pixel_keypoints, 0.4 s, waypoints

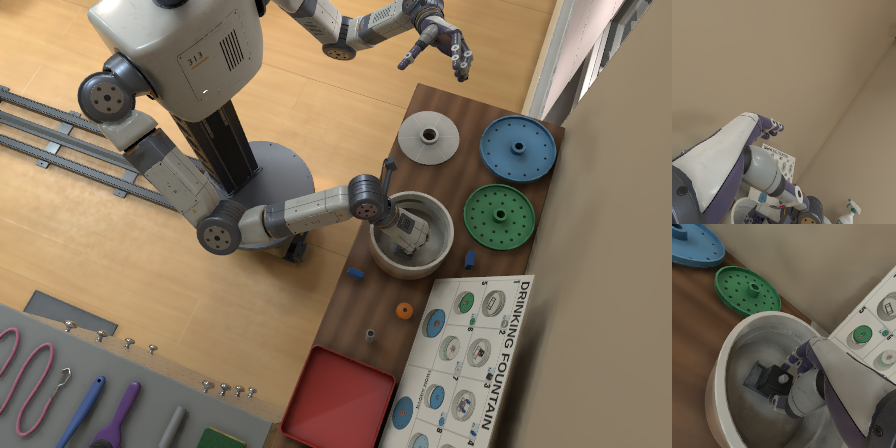R 173 32 1185, 6 33 94, 93 34 -17, 23, tips 15 21 125, 15 73 126, 7 45 63, -10 42 56, -22 42 51. L 183 -309 979, -45 83 -33, -80 -21 56, 96, tips 15 12 123, 21 -106 124, 4 -106 125, -13 -107 122, -28 -104 102. Base. Camera 1177, -4 -34 -94

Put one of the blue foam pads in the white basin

R570482434555504441577516439t500492500i500507500m500499510r500498506l501497507 L615200500 B500500500
